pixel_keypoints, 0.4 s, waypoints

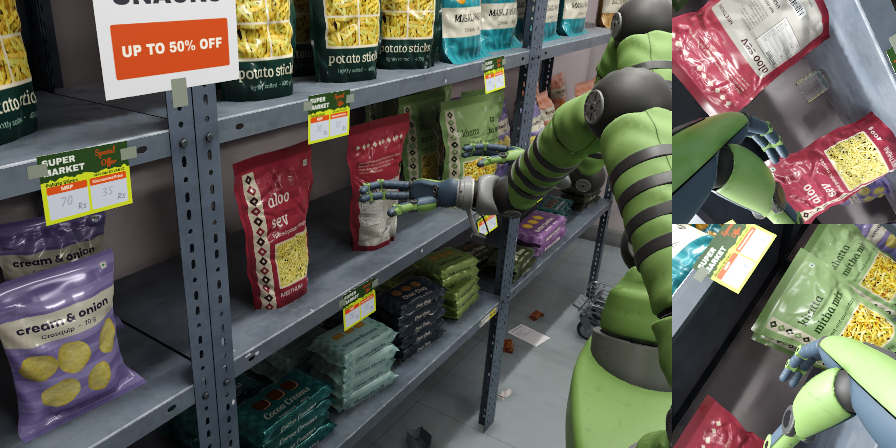R 326 -156 1439, -99 2 -11, -11 -37 92, 92, tips 15 -13 142, 23 95 143, 6 95 144. L 81 -39 1148, -90 15 -41, 44 34 -83, 92, tips 15 12 143, 23 -94 144, 6 -94 144. Camera 1491, 1 -93 -38

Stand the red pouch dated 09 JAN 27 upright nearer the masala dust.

R687398500647410503632391498t500500501i501501500m500501500 L595455500558483498528453502t500499500i500500500m500500500
